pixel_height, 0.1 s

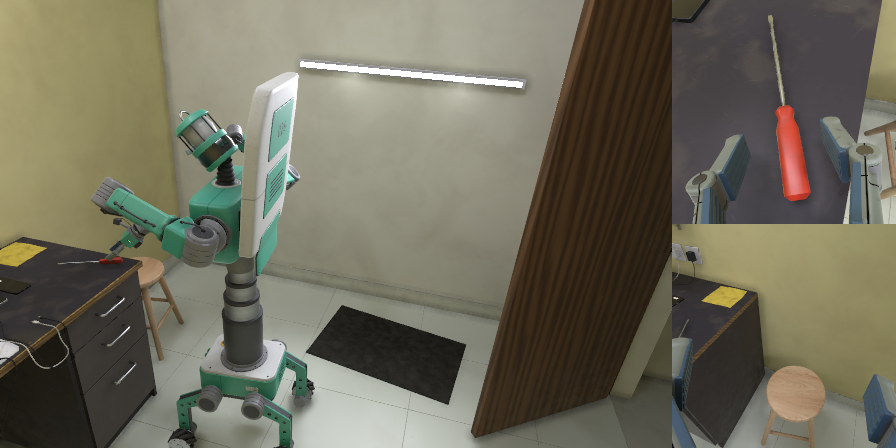R -626 655 2014, -92 37 -11, -4 18 98, 116. L -855 972 1613, -75 65 -16, -21 0 98, 58. Base. Camera 1018, 2 44 90, 100 -6 0

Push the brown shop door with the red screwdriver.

R189150363500500500500 L109257027500500500500 B500500500
